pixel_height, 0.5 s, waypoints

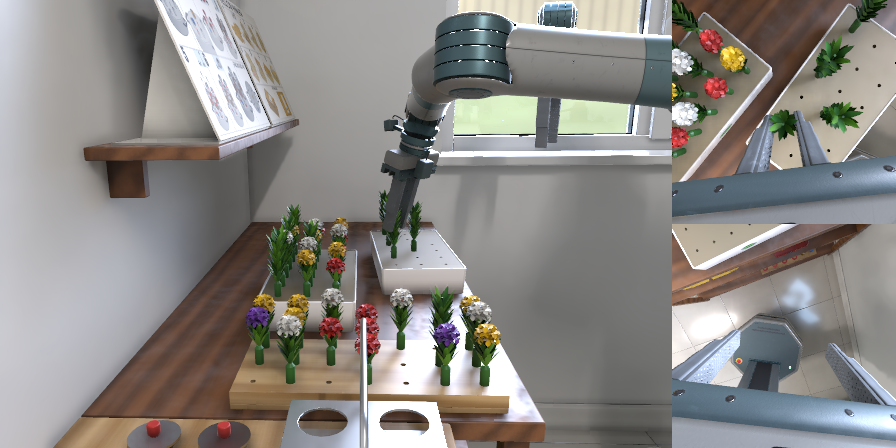R 479 99 1236, 0 100 0, 50 0 86, 128. L 124 267 1138, -21 96 20, 70 1 71, 30. Base. Camera 401, 0 23 97, 100 1 0

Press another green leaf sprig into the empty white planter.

R545139302500500500500 L394230117500500499490 B500500500
